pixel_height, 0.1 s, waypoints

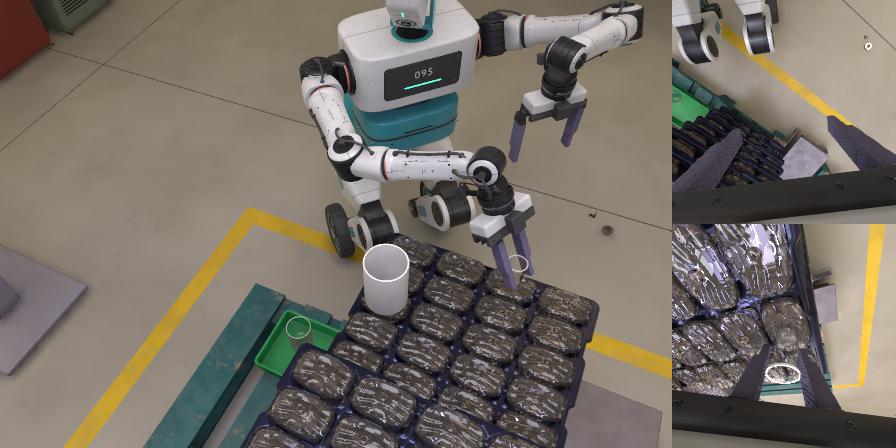R 309 1011 661, 30 87 -39, 79 0 61, 41. L 419 973 995, 0 100 0, 95 0 31, 128. Camera 1641, -5 78 63, 100 7 0

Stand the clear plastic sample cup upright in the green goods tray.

R519274640500500500490 L539147668
